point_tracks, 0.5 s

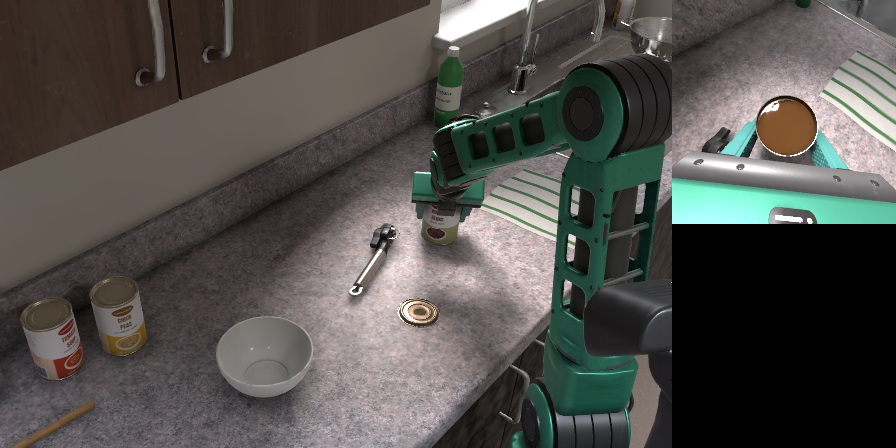R 215 -21 1444, 6 29 95, 99 8 -8, 74. Camera 853, 2 -82 -57
0: (445.5, 193.0, 1.330)
1: (417.1, 210.7, 1.448)
2: (463.2, 214.3, 1.440)

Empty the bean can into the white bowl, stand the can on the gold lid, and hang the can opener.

0: (446.0, 188.7, 1.325)
1: (420.3, 207.0, 1.443)
2: (460.8, 210.2, 1.436)
